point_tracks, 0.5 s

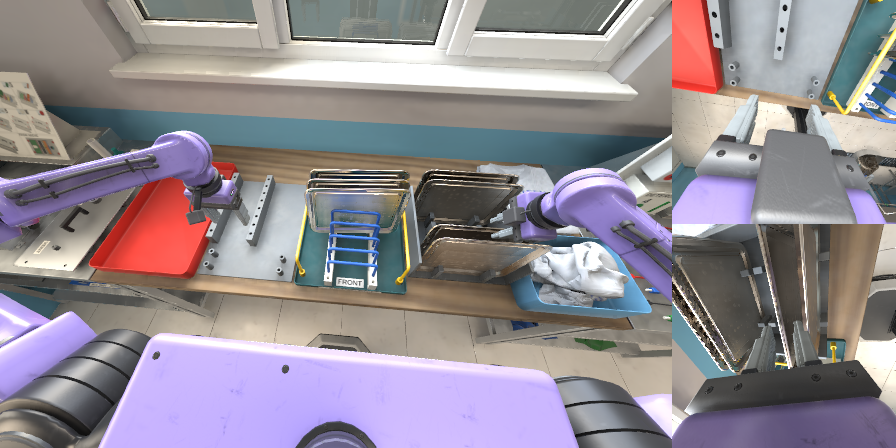R 406 10 556, 2 24 97, -8 97 -24, 28. L -277 -16 588, 0 53 85, 100 8 -5, 70. Base. Head 5 58. Camera 1530, 0 -53 -85
0: (540.4, 213.3, 0.440)
1: (497.5, 217.8, 0.562)
2: (499.4, 236.7, 0.550)
10: (207.3, 186.2, 0.486)
11: (246.3, 218.2, 0.585)
12: (213.0, 215.6, 0.590)
base: (0.000, 0.000, 0.000)
head: (0.086, 1.012)

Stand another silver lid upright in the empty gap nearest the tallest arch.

0: (521.6, 218.6, 0.484)
1: (485.7, 223.0, 0.605)
2: (487.0, 237.7, 0.595)
10: (207.3, 186.1, 0.486)
11: (246.3, 218.1, 0.586)
12: (213.0, 215.6, 0.590)
